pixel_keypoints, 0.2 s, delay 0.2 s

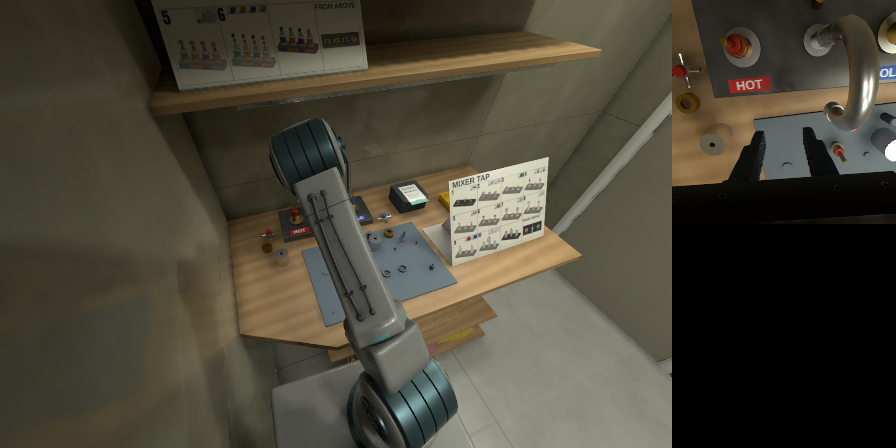R -72 -35 897, 0 69 72, 96 -20 20, 40. Base. Head -17 46. Camera 772, 0 -70 -72

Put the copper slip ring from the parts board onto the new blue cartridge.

R508463500499506500515500499 B500500500
